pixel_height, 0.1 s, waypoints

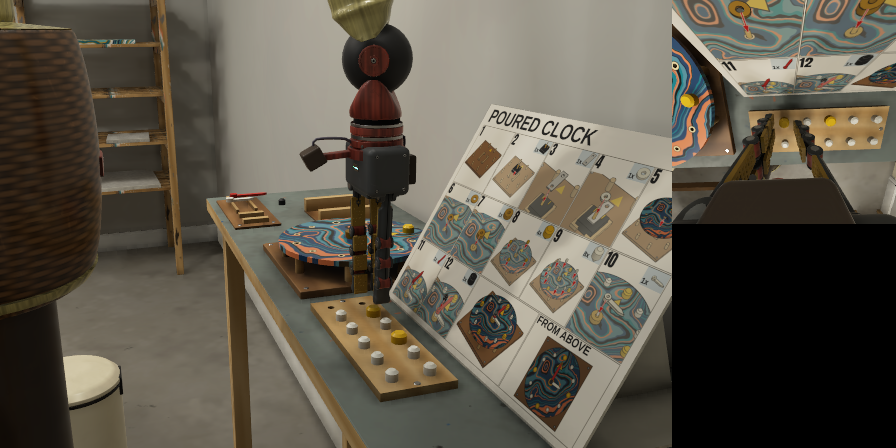R 47 314 844, 0 100 0, 31 0 -95, 31. Base. Camera 369, 0 27 96, 100 1 0

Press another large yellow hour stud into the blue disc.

R374289045499501500500 B500500501
